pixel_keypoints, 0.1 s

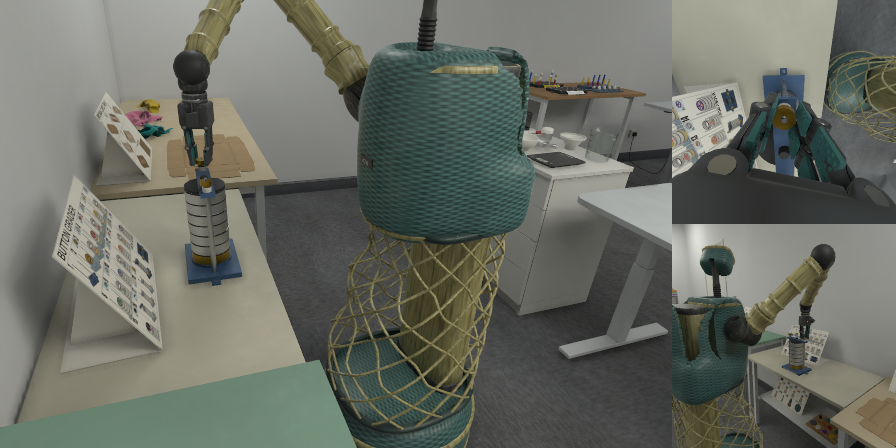R -368 -182 1248, -3 90 44, 100 2 4, 25. Base. Camera 698, 4 -89 -45

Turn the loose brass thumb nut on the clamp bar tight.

R360333500362398500368398500 B500500500
